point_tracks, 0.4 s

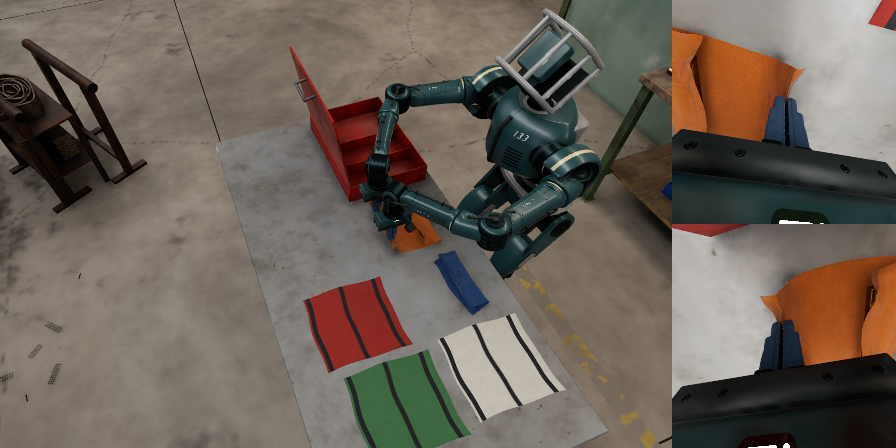R 140 -57 1650, 3 62 79, 94 -28 19, 2. L 181 38 1571, 3 62 78, -94 28 -19, 2. Base. Camera 1319, -3 -62 -78
0: (376.6, 183.1, 1.556)
1: (372.4, 207.6, 1.648)
2: (378.2, 205.9, 1.652)
10: (392.3, 211.4, 1.477)
11: (386.8, 235.5, 1.569)
12: (392.9, 233.7, 1.573)
base: (0.000, 0.000, 0.000)

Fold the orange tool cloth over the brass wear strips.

0: (378.6, 179.1, 1.544)
1: (374.1, 204.0, 1.636)
2: (380.1, 202.2, 1.640)
10: (394.7, 207.3, 1.465)
11: (388.9, 231.9, 1.557)
12: (395.2, 230.0, 1.561)
